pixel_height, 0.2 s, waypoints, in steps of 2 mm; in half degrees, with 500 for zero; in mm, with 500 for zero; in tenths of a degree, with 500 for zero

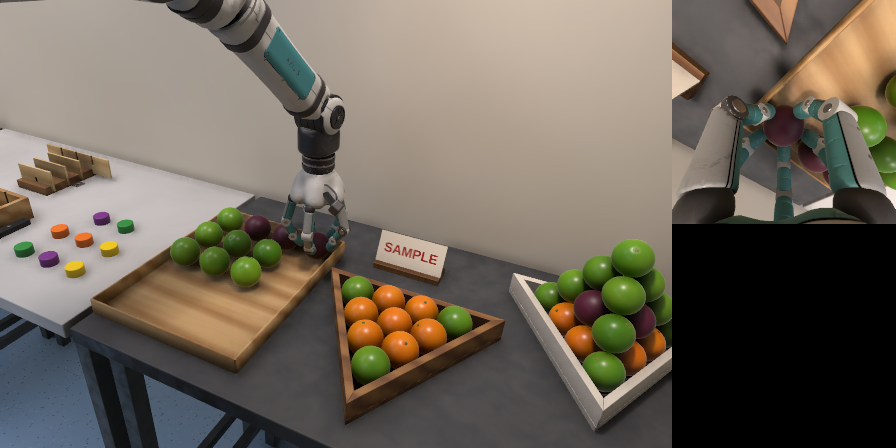R -19 507 837, 0 100 0, -83 0 56, 44, tips 0 -30 146, 30 -9 147, 17 25 146, -17 24 147, -29 -10 146. Base. Camera 1404, 2 49 87, 100 -4 0

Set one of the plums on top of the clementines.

R316236452500500500485t500511496i484505494m492488494r510487493l513504494 B500500500
